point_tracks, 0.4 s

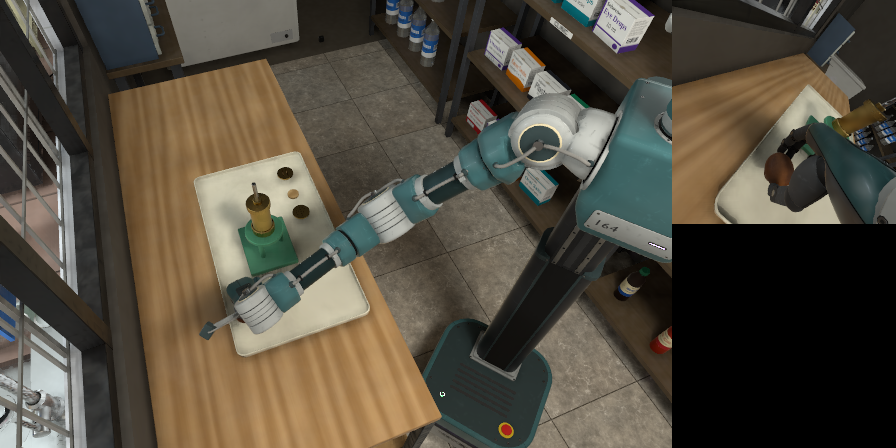R -213 204 1094, -1 57 82, -49 -72 49, 42, tips 15 18 124, 24 75 125, 6 75 125, -10 41 57, -21 40 52. Base. Camera 1861, -1 -59 -81
0: (235.6, 286.7, 0.995)
1: (249.2, 321.4, 1.078)
2: (238.6, 299.8, 1.109)
3: (0.015, 0.018, 0.124)
4: (0.024, 0.075, 0.125)
5: (0.006, 0.075, 0.125)
6: (-0.010, 0.041, 0.057)
7: (-0.021, 0.040, 0.052)
base: (0.000, 0.000, 0.000)

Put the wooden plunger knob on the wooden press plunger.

0: (233.3, 239.2, 0.948)
1: (246.4, 276.7, 1.035)
2: (237.8, 260.5, 1.058)
3: (0.015, 0.026, 0.123)
4: (0.024, 0.070, 0.125)
5: (0.006, 0.071, 0.124)
6: (-0.010, 0.043, 0.056)
7: (-0.022, 0.042, 0.051)
